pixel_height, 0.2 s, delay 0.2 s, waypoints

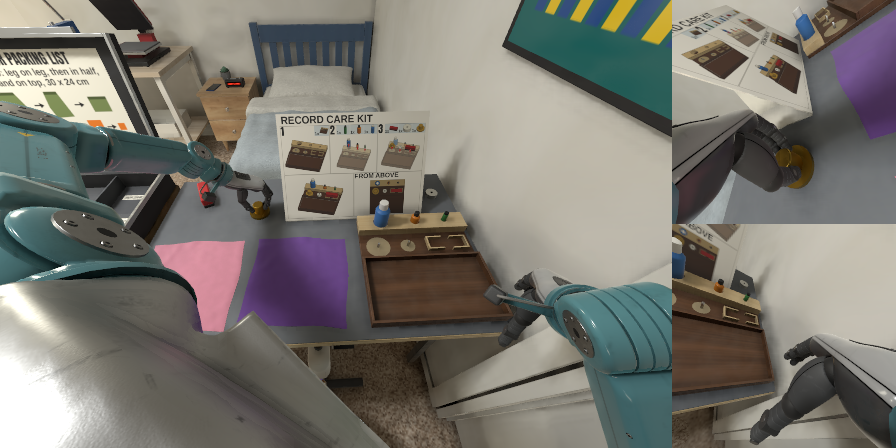R 307 412 164, 0 100 0, 64 -1 77, 96, tips 15 -12 123, 21 106 124, 4 106 125. L -240 531 537, 0 100 0, -87 0 -49, 23, tips 16 -28 124, 21 -65 125, 4 -67 124. Base. Head 40 49. Camera 560, 0 75 66, 100 0 0

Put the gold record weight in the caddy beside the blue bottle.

R514310148t500500500 L264215041500511500486t502475492i500515495m500508497 B500500500 E499499
